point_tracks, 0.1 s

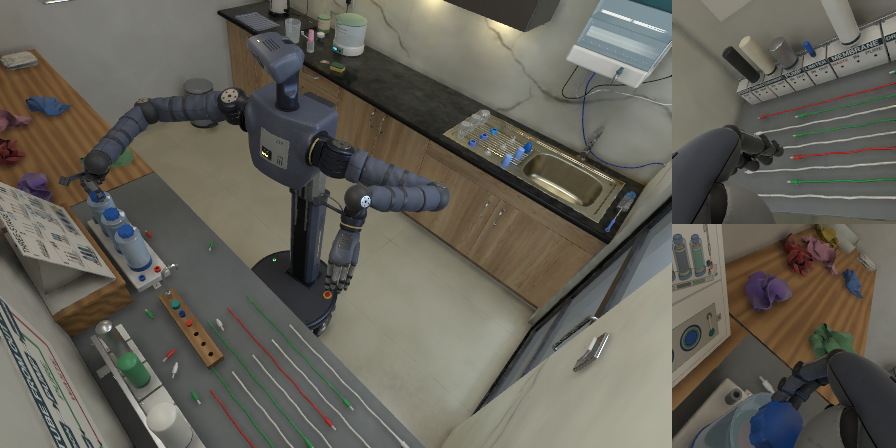R -859 -105 1340, -11 67 73, -79 -50 35, 39, tips 16 19 124, 24 73 125, 7 74 125, -10 43 56, -22 42 51. L -3 132 1057, -11 66 74, 25 -70 67, 96, tips 15 12 123, 21 -106 124, 4 -106 125, -13 -107 122, -28 -104 102. Base. Camera 2079, 11 -67 -74
0: (82.5, 167.5, 1.252)
1: (100.1, 197.6, 1.329)
2: (90.9, 189.8, 1.350)
3: (0.016, 0.019, 0.124)
4: (0.024, 0.073, 0.125)
5: (0.007, 0.074, 0.125)
6: (-0.010, 0.043, 0.056)
7: (-0.022, 0.042, 0.051)
10: (338.6, 243.0, 0.969)
11: (338.8, 254.0, 1.096)
12: (328.4, 286.2, 1.019)
13: (0.015, 0.012, 0.123)
14: (0.021, -0.106, 0.124)
15: (0.004, -0.106, 0.125)
16: (-0.013, -0.107, 0.122)
17: (-0.028, -0.104, 0.102)
base: (0.000, 0.000, 0.000)

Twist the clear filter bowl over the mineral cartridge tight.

0: (83.3, 167.4, 1.253)
1: (99.0, 196.7, 1.332)
2: (93.6, 190.0, 1.351)
3: (0.018, 0.050, 0.115)
4: (0.022, 0.056, 0.121)
5: (0.005, 0.055, 0.119)
7: (-0.021, 0.042, 0.051)
10: (339.0, 242.5, 0.969)
11: (339.1, 253.6, 1.097)
12: (328.7, 285.7, 1.019)
